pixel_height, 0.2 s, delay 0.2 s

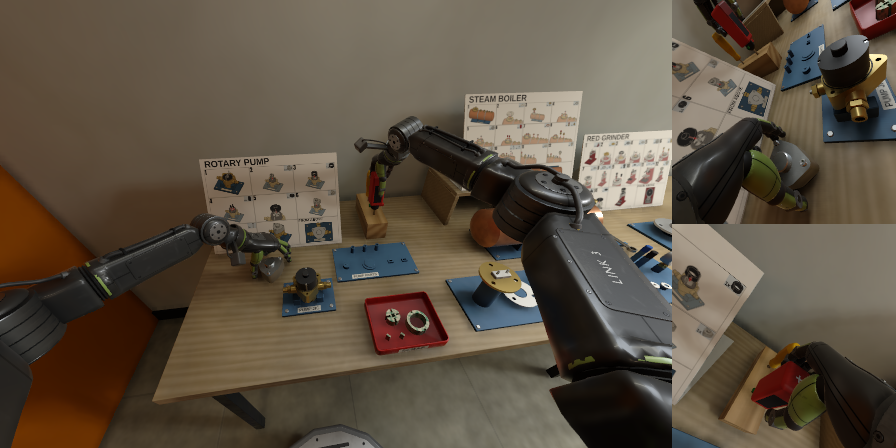R 133 374 630, 0 100 0, -12 0 99, 66, tips 15 6 124, 21 87 126, 4 87 125, -12 88 122, -27 87 110. L -192 531 431, 0 100 0, -78 0 -62, 93, tips 15 7 124, 23 -100 125, 6 -101 125, -10 -40 66, -21 -39 60. Base. Head -8 40. Camera 557, 0 65 76, 100 0 0

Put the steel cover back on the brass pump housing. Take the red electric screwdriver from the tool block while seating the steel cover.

R376184184500500500490t500505500i500496500m500495500r499495500l499499499 L271265026500500500488t500494500i501505500m500506500l500500500 B500500500
